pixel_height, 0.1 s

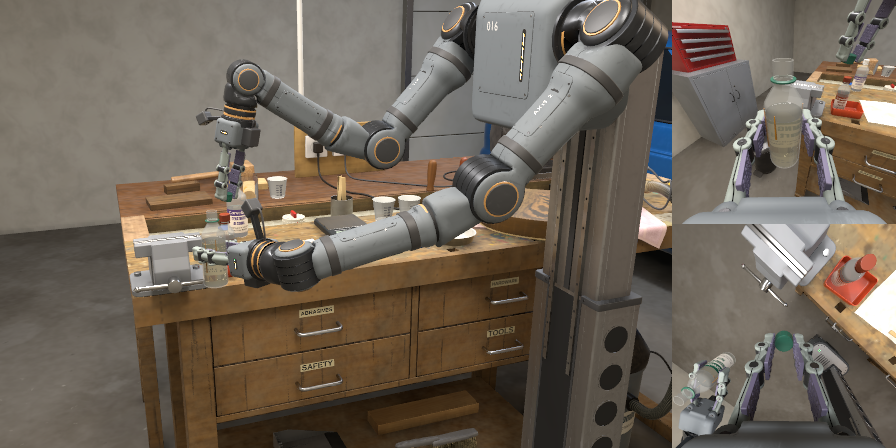R -223 324 1284, -20 98 -3, 50 12 86, 24. L -220 387 1090, -70 14 70, 71 0 71, 42. Camera 571, 0 30 96, 100 0 0

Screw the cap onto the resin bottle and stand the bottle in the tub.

R215183273504483499495 L213249184500500500492
